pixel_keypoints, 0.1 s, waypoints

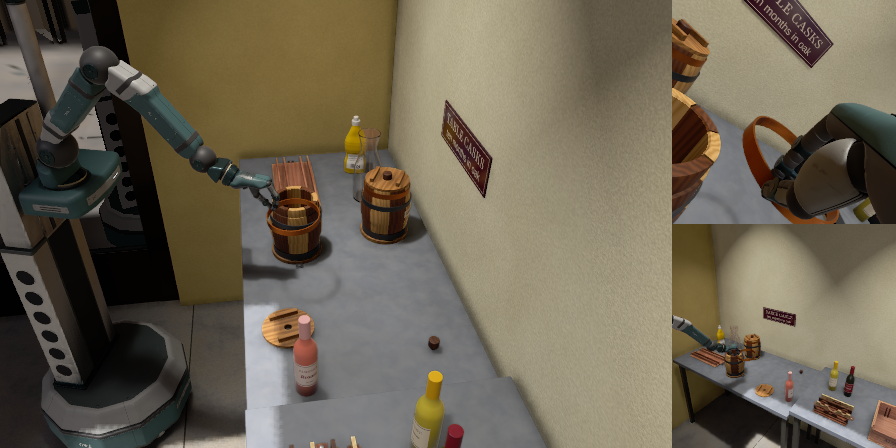R -188 -53 1647, 40 78 48, 89 -21 -41, 0, tips 17 42 123, 19 54 126, 7 51 124. Base. Camera 1169, 1 -81 -58

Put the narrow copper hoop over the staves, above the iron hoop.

R412401536430449536435446537t499529485i501484493m498484490 B500500500
